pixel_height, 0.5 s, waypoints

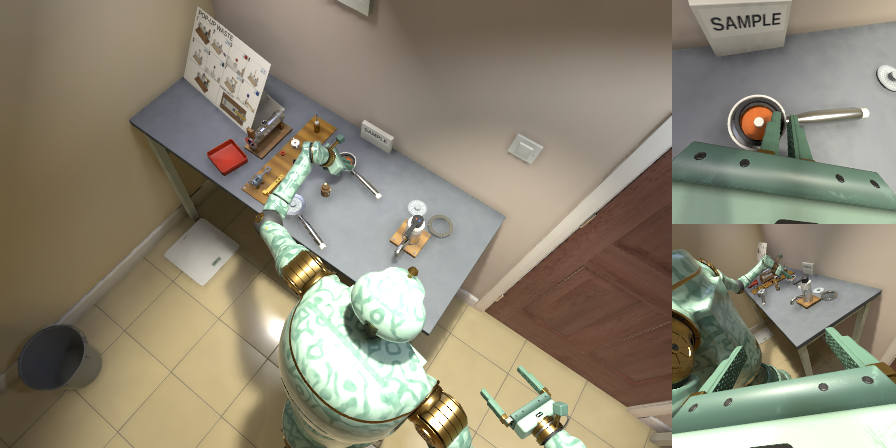R 457 1171 160, -46 36 81, 88 7 47, 110. L 92 1403 970, 64 72 27, 39 0 -92, 11. Base. Camera 1456, 3 89 46, 100 -3 0

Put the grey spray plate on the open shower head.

R503382285 L364167085500523500500 B500500500
